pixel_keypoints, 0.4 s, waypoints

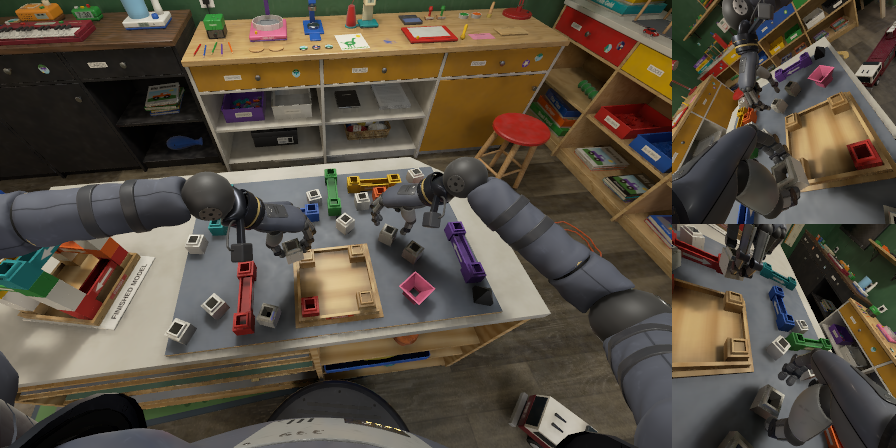R 135 2 674, 0 60 80, -86 -41 31, 51, tips 15 14 125, 24 80 125, 6 80 126, -10 40 66, -21 39 60. L -91 53 588, 0 61 80, -91 33 -26, 30, tips 15 -22 124, 23 -67 125, 7 -68 125, -10 -42 57, -22 -41 52. Base. Head 4 53. Camera 610, 0 -60 -80

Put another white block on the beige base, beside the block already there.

R562449500568510498540490502t500500500i500500500m500499500r500500499l500500500 L464479548462531549477529532t502475493i498514496m499512496r499499499l500499499 B500500500 E499500
